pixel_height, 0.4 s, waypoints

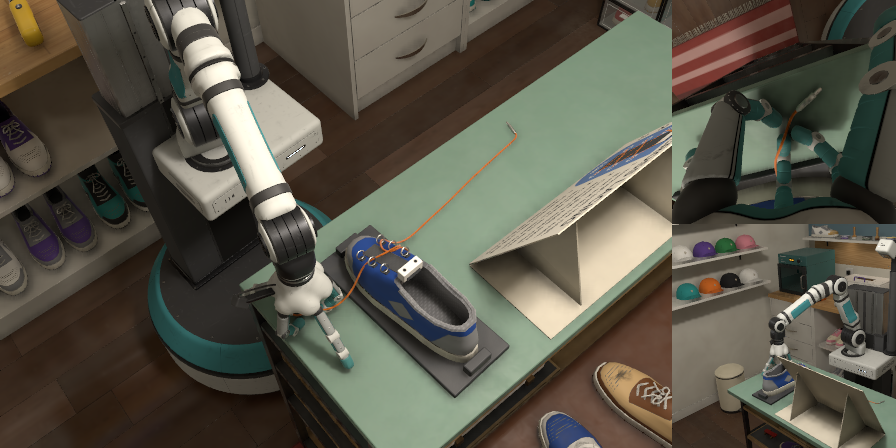R -144 1108 594, -1 100 0, 57 1 82, 18, tips 0 -17 133, 113 -36 129, 10 14 133, -10 14 133, -113 -37 129. Base. Camera 1114, -7 81 58, 100 8 0

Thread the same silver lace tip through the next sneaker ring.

R304294041491488492501t500500500i500500500m500500500r500501500l500500500 B500500500
